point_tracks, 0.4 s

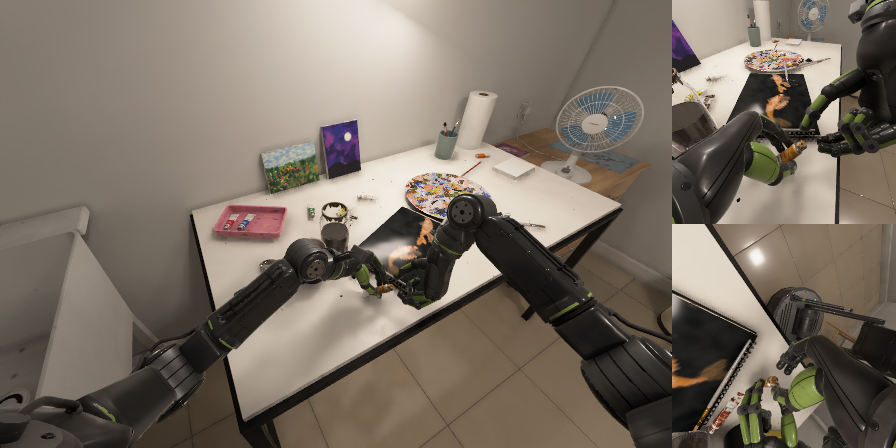R 148 136 619, -68 30 66, 30 95 -12, 24, tips 15 27 124, 24 67 125, 6 66 125, -10 40 66, -22 39 60. L 103 150 657, 54 76 35, -40 60 -69, 17, tips 16 -29 125, 24 -61 126, 6 -62 125, -10 -43 56, -22 -42 51. Camera 588, 0 -76 -65
0: (453.4, 274.2, 0.539)
1: (398.1, 274.2, 0.622)
2: (404.6, 293.4, 0.616)
3: (0.015, 0.027, 0.124)
4: (0.024, 0.067, 0.125)
5: (0.006, 0.066, 0.125)
6: (-0.010, 0.040, 0.066)
7: (-0.022, 0.039, 0.060)
10: (351.9, 249.3, 0.615)
11: (376.1, 292.5, 0.644)
12: (380.7, 280.5, 0.670)
13: (0.016, -0.029, 0.125)
14: (0.024, -0.061, 0.126)
15: (0.006, -0.062, 0.125)
16: (-0.010, -0.043, 0.056)
17: (-0.022, -0.042, 0.051)

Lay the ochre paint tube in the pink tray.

0: (495.3, 269.4, 0.489)
1: (429.1, 270.2, 0.572)
2: (436.5, 291.1, 0.566)
3: (0.016, 0.028, 0.124)
7: (-0.021, 0.039, 0.059)
10: (357.3, 229.4, 0.567)
11: (373.1, 274.5, 0.618)
12: (375.5, 267.3, 0.634)
13: (0.018, -0.040, 0.122)
14: (0.023, -0.056, 0.124)
15: (0.006, -0.058, 0.123)
16: (-0.011, -0.042, 0.057)
